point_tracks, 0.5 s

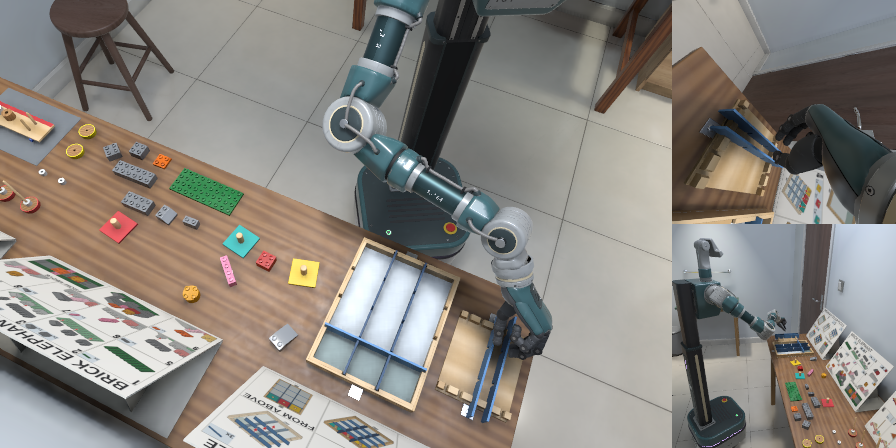R 309 216 822, -33 81 49, 84 48 -23, 15, tips 15 32 125, 24 62 125, 6 62 125, -10 40 66, -21 39 59. Base. Camera 901, 3 -46 -89
0: (542.3, 294.3, 0.763)
1: (496.9, 337.4, 0.826)
2: (514.8, 347.8, 0.818)
3: (0.015, 0.032, 0.125)
4: (0.024, 0.062, 0.125)
5: (0.006, 0.062, 0.125)
6: (-0.010, 0.040, 0.066)
7: (-0.021, 0.039, 0.059)
base: (0.000, 0.000, 0.000)

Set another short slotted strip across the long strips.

0: (550.0, 292.5, 0.765)
1: (508.5, 339.1, 0.826)
2: (527.4, 347.3, 0.820)
4: (0.024, 0.063, 0.125)
7: (-0.021, 0.040, 0.058)
